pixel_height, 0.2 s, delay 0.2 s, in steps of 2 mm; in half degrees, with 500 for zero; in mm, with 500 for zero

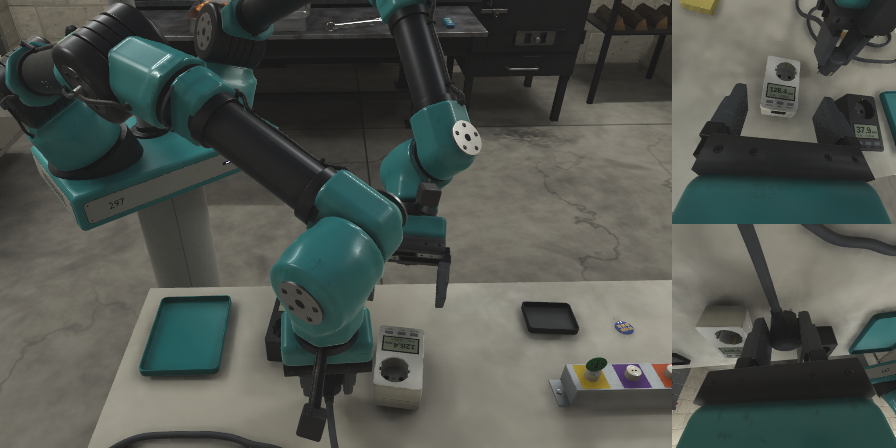R -16 520 411, -1 99 17, -100 0 -6, 35. L 86 491 523, -14 47 -87, -99 0 16, 82. Camera 1381, -1 59 81, 100 1 0

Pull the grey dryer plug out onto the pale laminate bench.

R326382424500500500465 L407258463500500500500
